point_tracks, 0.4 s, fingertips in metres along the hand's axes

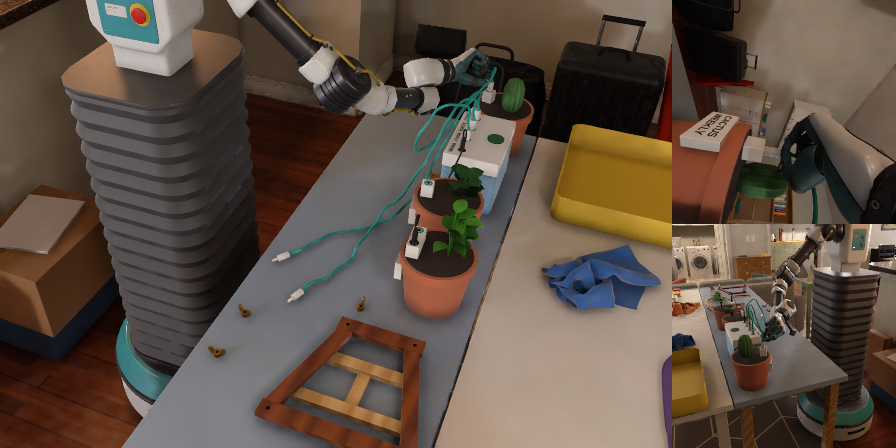R 404 -370 1822, 93 36 13, 22 -78 59, 0, tips 17 47 105, 19 55 107, 7 45 63, -10 43 56, -22 42 51. Base. Camera 1844, 2 -77 -63
0: (449.4, 61.7, 1.806)
1: (491.2, 82.2, 1.816)
2: (491.9, 77.1, 1.828)
3 thumb: (0.017, 0.047, 0.105)
4 index: (0.019, 0.055, 0.107)
5 middle: (0.007, 0.045, 0.063)
6 ring: (-0.010, 0.043, 0.056)
7 little: (-0.022, 0.042, 0.051)
base: (0.000, 0.000, 0.000)

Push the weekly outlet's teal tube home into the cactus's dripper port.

0: (449.5, 61.6, 1.806)
1: (491.2, 82.8, 1.814)
2: (492.0, 76.5, 1.829)
3 thumb: (0.017, 0.031, 0.106)
4 index: (0.018, 0.063, 0.107)
5 middle: (0.007, 0.044, 0.071)
6 ring: (-0.010, 0.041, 0.064)
7 little: (-0.021, 0.039, 0.057)
base: (0.000, 0.000, 0.001)
